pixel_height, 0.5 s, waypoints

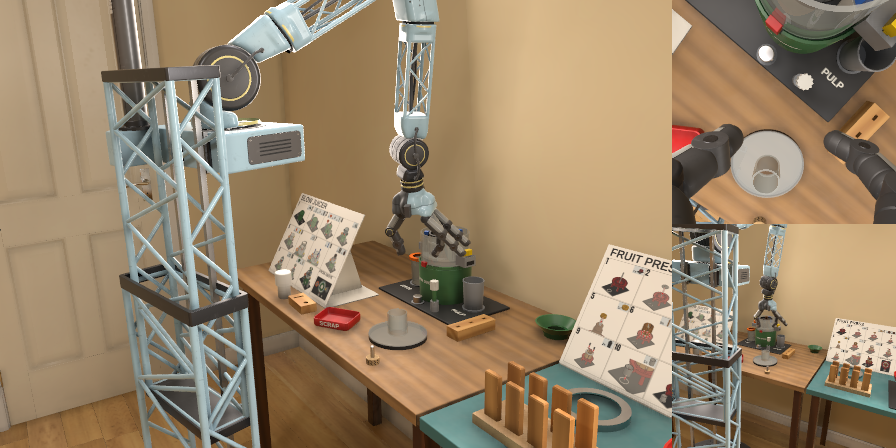R 200 501 1596, 9 99 14, 92 -3 -39, 72, tips 0 -49 176, 30 125 157, 0 47 178, -30 125 157. Camera 707, -1 25 97, 100 5 0

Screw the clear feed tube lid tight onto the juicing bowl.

R396297109482446506501t500501500i500500500m500499500r500500500
